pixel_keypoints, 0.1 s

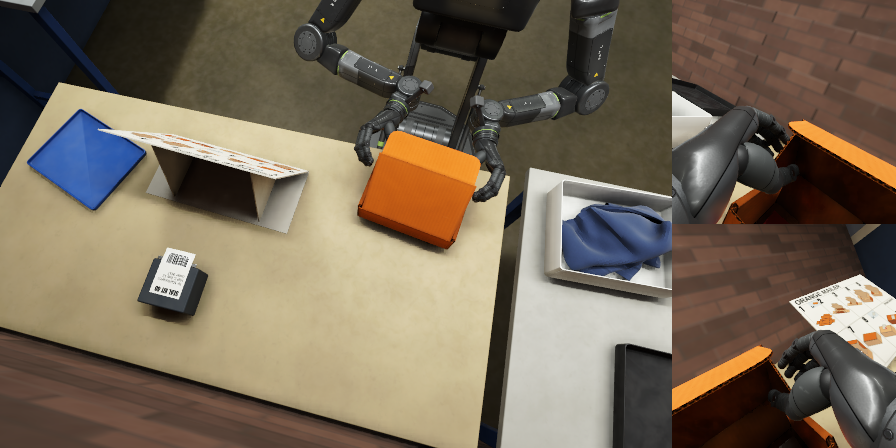R 104 -156 974, 0 100 -10, -90 -4 -43, 28, tips 16 26 124, 21 71 124, 4 65 125, -12 64 121, -27 66 109. L 316 -81 942, -64 76 -2, -59 -49 64, 27, tips 16 -28 125, 21 -72 124, 4 -68 125, -12 -64 122, -28 -67 109. Base. Camera 1818, -2 -32 -95

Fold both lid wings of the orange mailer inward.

R540332500548404498534402502t499501500i500500502m500501500r500503500l500503500 L663391501624441498638453503t500500500i500505501m500502500r500497500l501498500 B500500500
